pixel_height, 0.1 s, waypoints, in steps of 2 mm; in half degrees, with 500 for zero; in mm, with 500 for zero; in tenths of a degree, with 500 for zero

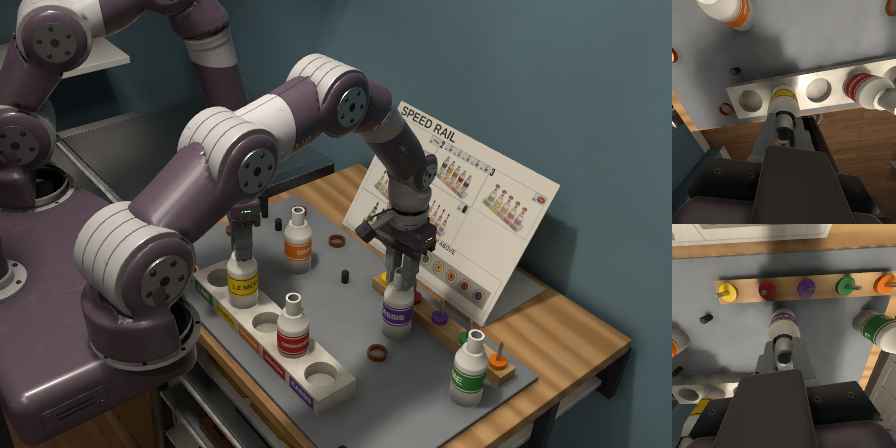R 143 817 1015, 0 100 0, 72 -1 -69, 24. L -138 788 1050, -1 100 0, 31 0 -95, 24. Base. Camera 1806, 2 57 82, 100 -4 0

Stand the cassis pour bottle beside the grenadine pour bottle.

R400277494500501500476 L241255500500499500476 B500501500
